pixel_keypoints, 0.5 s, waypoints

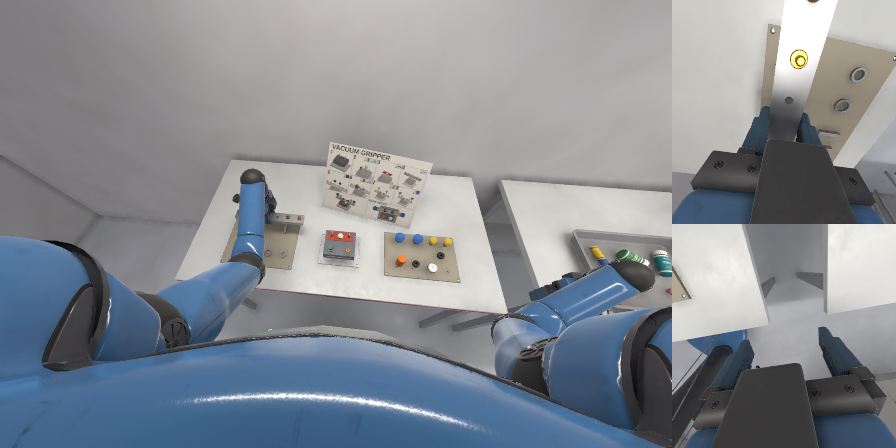R 689 236 725, 0 51 86, 99 9 -5, 94. L -275 -31 939, 0 51 86, -10 85 -51, 40. Base. Head 6 59. Camera 894, 0 -51 -86

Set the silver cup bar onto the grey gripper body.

R747593501694605501731611501 L474469429476505439478489434 B500500500
